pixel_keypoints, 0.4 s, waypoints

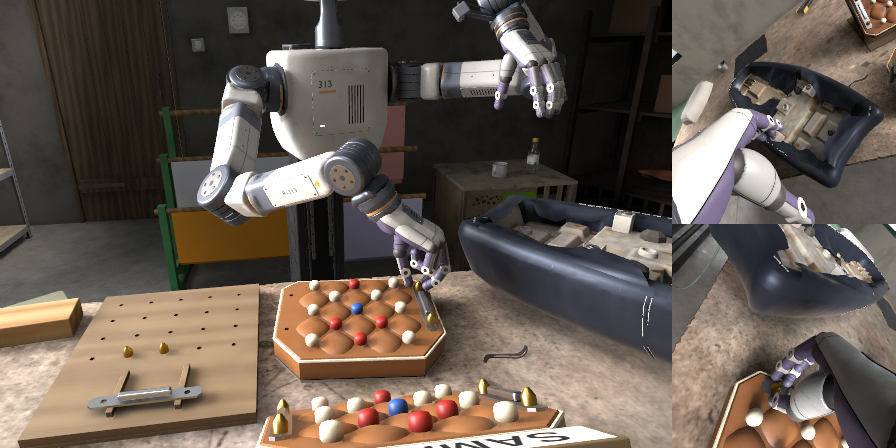R 137 92 790, 3 93 36, 99 4 -17, 13, tips 15 32 126, 25 60 126, 6 61 125, -10 42 59, -22 41 53. L 347 -221 893, 2 93 36, -38 -33 86, 96, tips 15 12 123, 21 -106 124, 4 -106 125, -13 -107 122, -28 -104 102. Base. Camera 436, -2 -93 -36

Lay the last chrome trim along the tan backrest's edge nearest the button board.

R566454460551559465578563458t500495499i499507499m500506500r500499506l501498504 L690222500
